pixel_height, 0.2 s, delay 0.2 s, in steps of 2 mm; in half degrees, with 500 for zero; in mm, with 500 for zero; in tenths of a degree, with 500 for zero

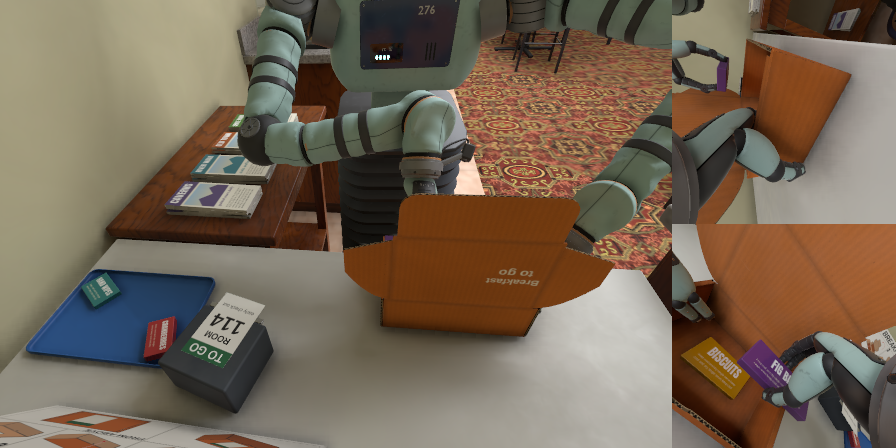R 117 418 414, -3 100 0, -12 0 -99, 35, tips 13 14 104, 18 61 105, 3 61 105. L 285 510 358, -6 87 -49, 100 1 -9, 36, tips 13 -16 105, 18 -64 105, 4 -64 105. Base. Camera 1324, -4 66 75, 100 6 0

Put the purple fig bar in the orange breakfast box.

R453271427499500499485t501518497i500490498m500493498 L521305407500500500499t500500500i500500500m500500500 B500500500
